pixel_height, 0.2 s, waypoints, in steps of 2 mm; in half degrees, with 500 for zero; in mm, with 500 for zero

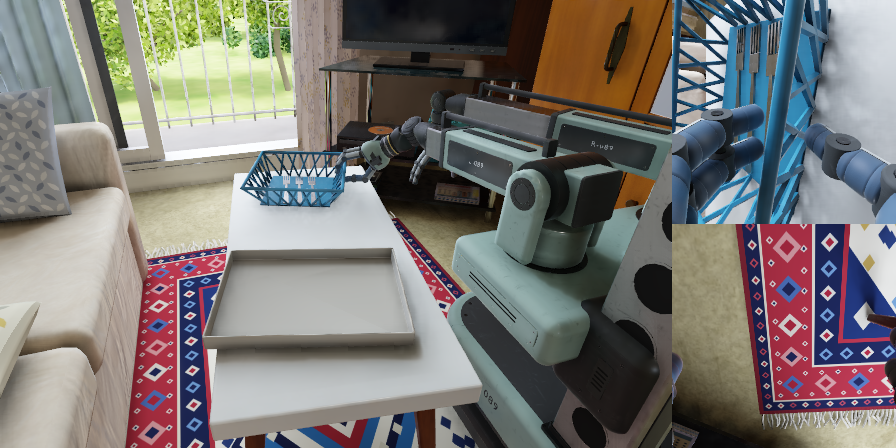R 323 576 1292, 0 100 0, -95 0 -31, 126, tips 0 -75 146, 12 74 147, -12 74 147. L 25 509 1160, -77 60 24, 62 78 6, 25, tips 0 22 146, 12 -20 147, -12 -20 147. Camera 991, 0 51 86, 100 0 0

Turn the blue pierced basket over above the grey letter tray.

R433175207500500500500 L342175237500500502486t500490497i500508498m500508498
